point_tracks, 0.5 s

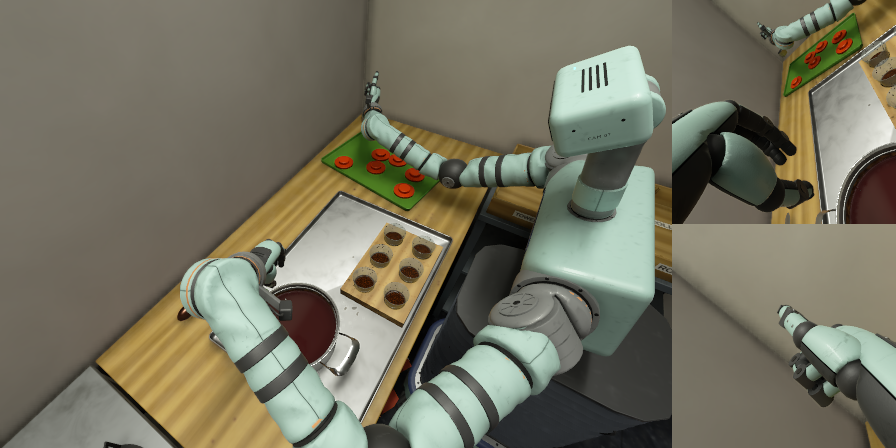R 84 -490 1115, -66 -68 31, 74 -55 38, 0, tips 54 80 67, 19 38 47, 4 37 44. L -112 90 596, 1 51 86, -17 85 -50, 27, tips 12 -19 105, 17 -58 105, 4 -59 105. Base. Camera 772, -2 -65 -76
0: (383.4, 101.9, 1.078)
1: (357.0, 83.6, 1.112)
2: (361.1, 81.4, 1.119)
3: (0.054, 0.080, 0.067)
4: (0.019, 0.038, 0.047)
5: (0.004, 0.037, 0.044)
10: (261.3, 241.9, 0.492)
11: (271.2, 283.0, 0.584)
12: (277.9, 259.9, 0.607)
13: (0.012, -0.019, 0.105)
14: (0.017, -0.058, 0.105)
15: (0.004, -0.059, 0.105)
base: (0.000, 0.000, 0.000)

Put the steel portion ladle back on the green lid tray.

0: (381.9, 118.0, 1.127)
1: (356.7, 100.0, 1.161)
2: (360.6, 97.8, 1.168)
4: (0.019, 0.040, 0.047)
5: (0.004, 0.039, 0.044)
10: (261.7, 241.9, 0.492)
11: (271.6, 283.0, 0.584)
12: (278.2, 260.1, 0.607)
13: (0.012, -0.020, 0.105)
